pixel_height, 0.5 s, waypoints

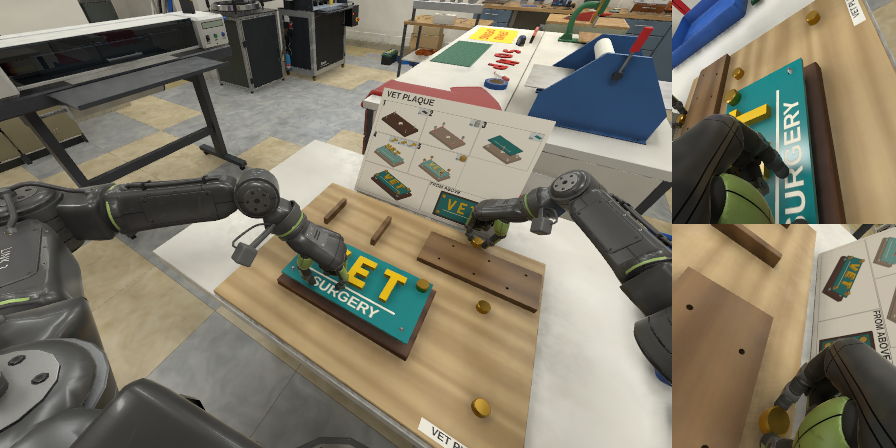R 350 501 456, 0 100 1, -73 0 68, 10, tips 15 28 124, 16 62 125, 6 45 62, -10 42 56, -22 42 51. L -21 459 304, 1 100 1, -97 1 22, 24, tips 14 -20 124, 15 -73 125, 6 -43 74, -10 -40 66, -21 -39 59. Base. Camera 530, 0 70 71, 100 0 0

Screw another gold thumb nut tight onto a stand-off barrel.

R482228066500501500490t501512497i502489496m500500500r500500500l500500500 L323286057499500502505t500502501i499496501m500500500r500500500l500500500 B500500501
